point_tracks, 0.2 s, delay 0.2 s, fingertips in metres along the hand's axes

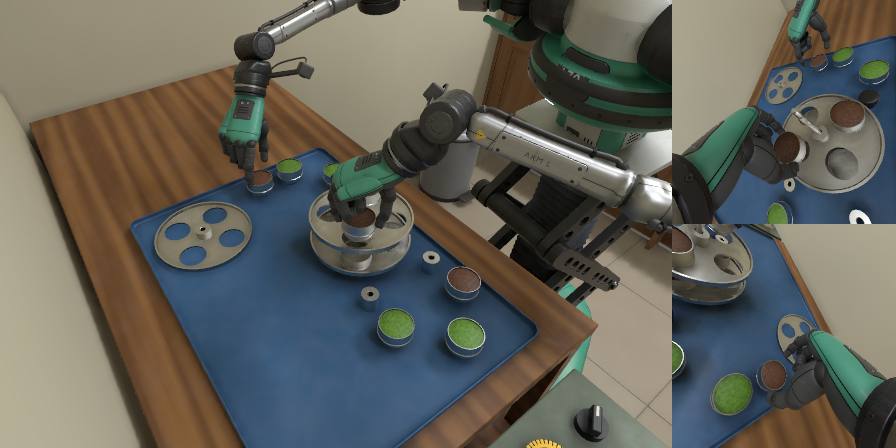R -155 -111 874, 2 71 70, -23 69 -69, 42, tips 15 8 125, 15 86 126, 6 43 74, -10 40 66, -22 39 59. L 35 -10 676, 2 72 70, 97 15 -18, 30, tips 15 -16 124, 15 -78 125, 6 -45 63, -10 -43 56, -22 -42 51. Camera 1410, -1 -72 -69
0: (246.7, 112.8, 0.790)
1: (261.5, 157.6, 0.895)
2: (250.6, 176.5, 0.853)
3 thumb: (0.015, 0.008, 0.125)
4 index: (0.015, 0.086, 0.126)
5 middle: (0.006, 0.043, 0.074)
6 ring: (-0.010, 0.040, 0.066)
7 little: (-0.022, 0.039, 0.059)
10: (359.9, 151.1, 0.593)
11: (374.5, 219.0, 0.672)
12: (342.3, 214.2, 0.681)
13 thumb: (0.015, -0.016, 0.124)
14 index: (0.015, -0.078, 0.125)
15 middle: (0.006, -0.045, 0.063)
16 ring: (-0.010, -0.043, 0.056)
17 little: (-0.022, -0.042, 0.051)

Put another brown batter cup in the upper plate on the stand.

0: (247.3, 113.4, 0.791)
1: (262.0, 158.0, 0.897)
2: (251.1, 176.9, 0.854)
7 little: (-0.021, 0.039, 0.060)
10: (357.4, 159.4, 0.602)
11: (367.1, 224.6, 0.683)
12: (345.2, 221.3, 0.689)
13 thumb: (0.016, -0.034, 0.121)
14 index: (0.017, -0.060, 0.122)
15 middle: (0.006, -0.044, 0.064)
16 ring: (-0.010, -0.042, 0.056)
17 little: (-0.021, -0.041, 0.052)
